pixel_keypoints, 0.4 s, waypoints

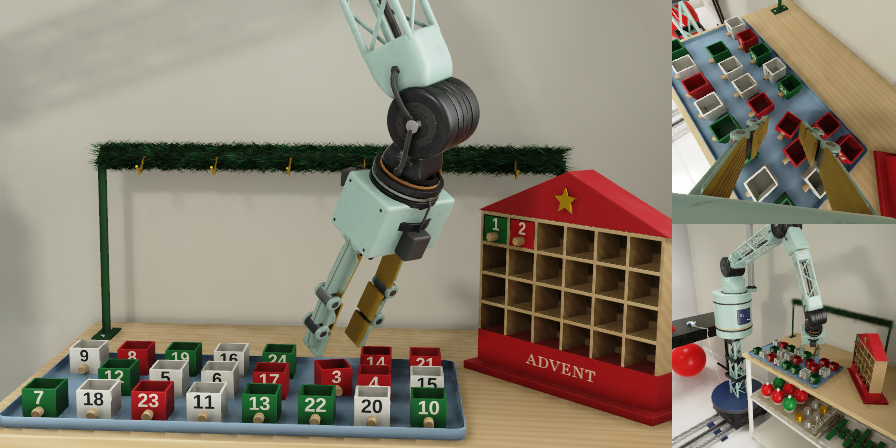R 4 143 1399, -33 79 51, 76 -10 64, 62. Base. Camera 448, 1 -99 -15

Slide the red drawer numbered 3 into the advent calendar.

R530529528489660500514639514 B500500500
